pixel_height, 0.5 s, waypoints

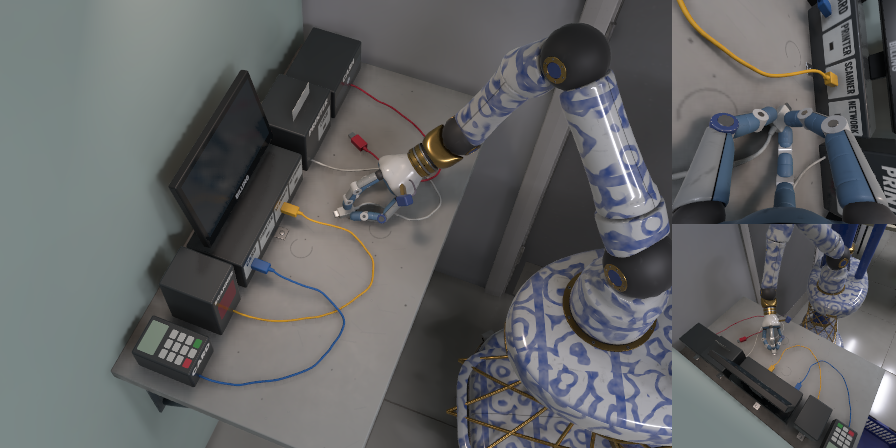R 24 1281 808, -80 54 -26, -53 -42 74, 13, tips 0 -18 145, 8 4 143, -13 10 145. Camera 1300, 0 86 51, 100 0 0

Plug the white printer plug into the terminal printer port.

R347198051500507500487t500503499i502501502m501495499
